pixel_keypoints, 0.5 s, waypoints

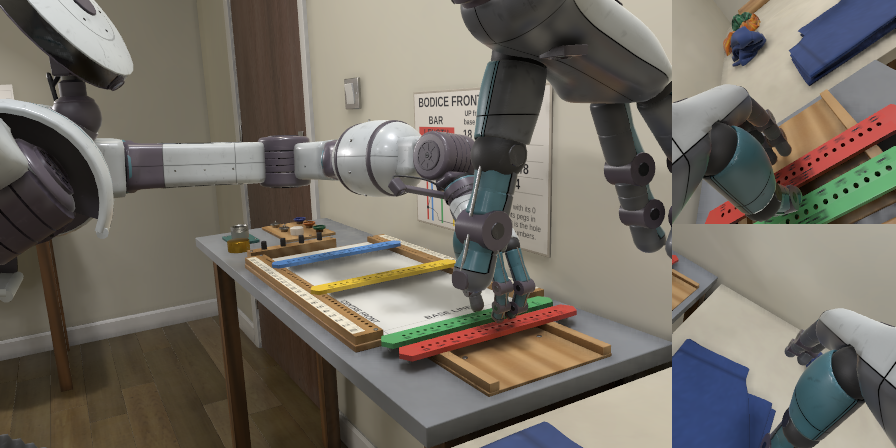R 146 13 358, 6 98 20, 93 -13 34, 119, tips 21 -14 152, 30 130 154, 6 130 155. L 232 121 886, 10 98 14, -42 -9 90, 38, tips 21 -29 153, 30 -88 154, 6 -87 155. Camera 363, -6 -98 -20

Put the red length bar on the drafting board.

R740226500t500500500i500500500 L652523490645634489671646489t500500500i500500500m500500500
